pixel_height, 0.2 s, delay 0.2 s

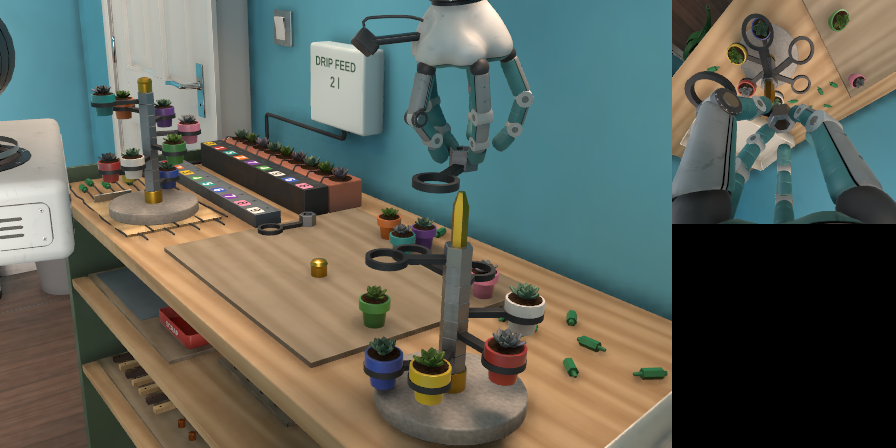R 142 188 817, 13 99 9, 84 -16 51, 54, tips 0 -35 147, 20 -5 152, 21 29 146, -20 28 147, -20 -5 152. Camera 504, 0 33 94, 100 0 0

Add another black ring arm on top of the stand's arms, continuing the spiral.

R465148310499496500499t500500500i484501494m500500500r500499500l516501493
